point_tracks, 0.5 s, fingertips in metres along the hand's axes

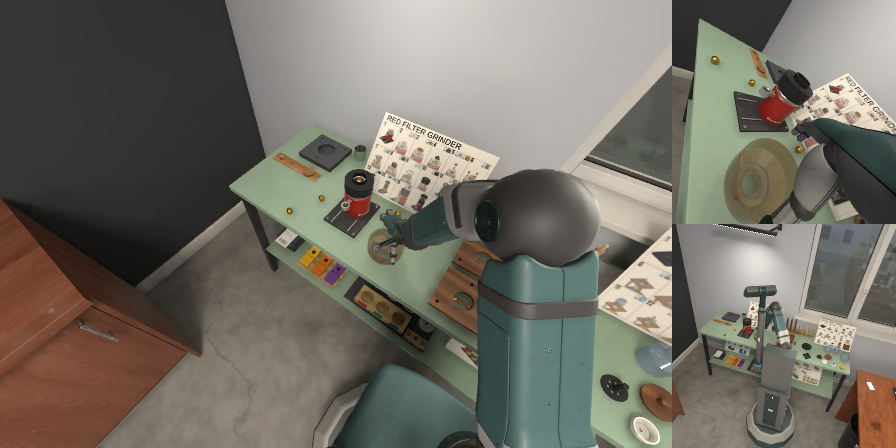R 160 52 865, 0 58 81, -6 -81 58, 96, tips 16 -32 111, 21 125 111, 4 126 113. Base. Head 37 54. Camera 861, 0 -58 -81
0: (393.1, 216.4, 0.767)
1: (389.8, 256.1, 0.831)
2: (383.4, 224.5, 0.899)
3 thumb: (0.016, -0.032, 0.111)
4 index: (0.021, 0.125, 0.111)
5 middle: (0.004, 0.126, 0.113)
base: (0.000, 0.000, 0.000)
head: (0.637, 0.948)

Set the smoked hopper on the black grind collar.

0: (391.7, 218.3, 0.780)
1: (388.6, 257.2, 0.844)
2: (382.4, 225.9, 0.912)
3 thumb: (0.016, -0.029, 0.113)
4 index: (0.021, 0.124, 0.112)
5 middle: (0.004, 0.123, 0.113)
